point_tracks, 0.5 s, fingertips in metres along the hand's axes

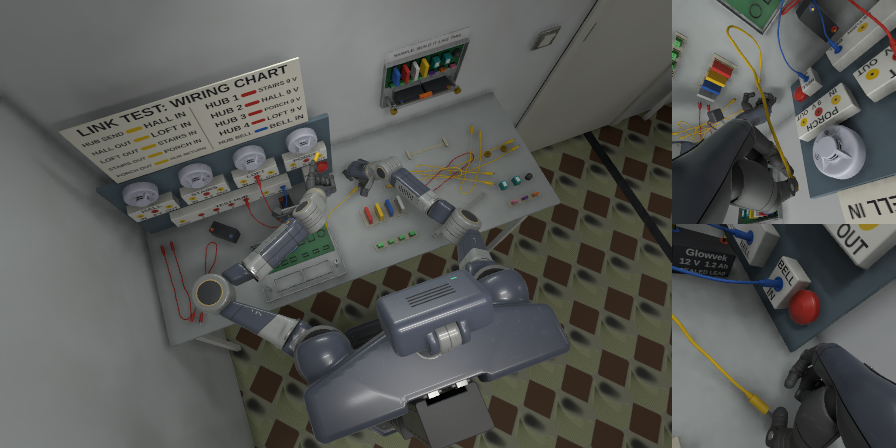R 75 -155 1587, 2 36 93, -82 -53 22, 13, tips 17 27 106, 17 67 108, 7 44 74, -10 40 66, -22 39 59. L -63 -172 1249, -7 -93 36, -29 -33 -90, 0, tips 16 -37 124, 17 -54 126, 6 -45 63, -10 -42 57, -22 -41 52. Base. Camera 1474, -3 -36 -93
0: (355.7, 166.7, 1.475)
1: (358.6, 184.2, 1.583)
2: (351.3, 179.8, 1.591)
3 thumb: (0.017, 0.027, 0.106)
4 index: (0.017, 0.067, 0.108)
5 middle: (0.007, 0.044, 0.074)
6 ring: (-0.010, 0.040, 0.066)
7 little: (-0.022, 0.039, 0.059)
10: (315.9, 201.9, 1.206)
11: (312.6, 163.5, 1.240)
12: (314.8, 166.6, 1.258)
13 thumb: (0.016, -0.037, 0.124)
14 index: (0.017, -0.054, 0.126)
15 middle: (0.006, -0.045, 0.063)
16 ring: (-0.010, -0.042, 0.057)
17 little: (-0.022, -0.041, 0.052)
base: (0.000, 0.000, 0.000)

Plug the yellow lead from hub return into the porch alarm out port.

0: (354.9, 170.7, 1.494)
1: (357.8, 188.2, 1.601)
2: (351.1, 182.9, 1.610)
13 thumb: (0.016, -0.044, 0.122)
14 index: (0.018, -0.045, 0.123)
15 middle: (0.006, -0.045, 0.064)
16 ring: (-0.011, -0.042, 0.057)
17 little: (-0.021, -0.040, 0.052)
